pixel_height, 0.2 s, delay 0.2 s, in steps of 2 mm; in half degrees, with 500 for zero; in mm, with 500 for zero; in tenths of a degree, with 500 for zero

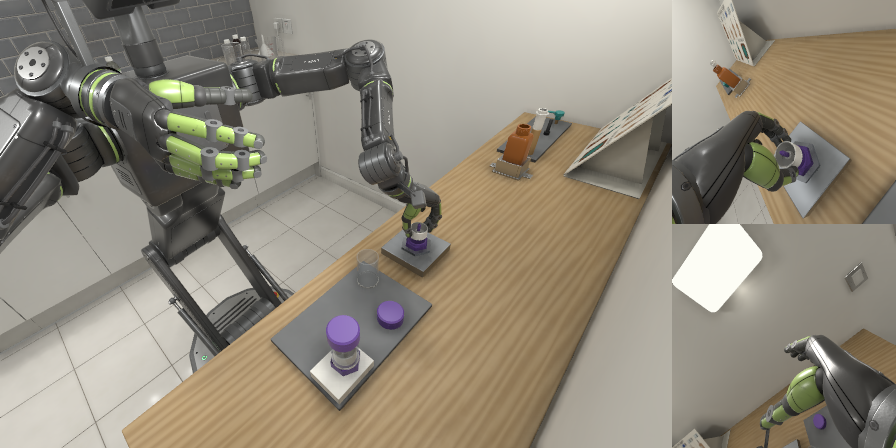R -107 137 351, 94 22 28, 26 11 -96, 96, tips 15 -12 123, 21 106 124, 4 106 125, -13 107 122, -28 104 102. L 160 514 583, -1 100 1, -90 -1 -43, 35, tips 15 -20 124, 24 -70 125, 6 -70 125, -10 -40 64, -21 -39 58. Base. Camera 1452, -4 64 77, 100 7 0

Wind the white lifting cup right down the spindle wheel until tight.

R246117657500500500500 L418229467499597502485t501489498i499507499m500505499r500500495l501500496 B500500500
